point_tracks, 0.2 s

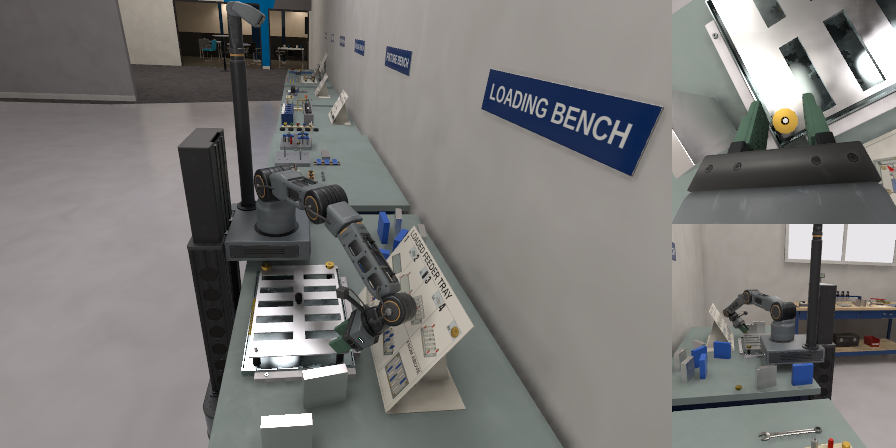R 10 294 935, -71 52 48, 25 -45 86, 43. Base. Camera 779, 4 -88 -47
0: (374.3, 319.4, 0.877)
1: (335.7, 346.9, 0.908)
2: (341.7, 329.2, 0.962)
base: (0.000, 0.000, 0.000)

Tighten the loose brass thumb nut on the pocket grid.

0: (374.4, 319.5, 0.877)
1: (335.2, 348.9, 0.903)
2: (342.3, 327.6, 0.967)
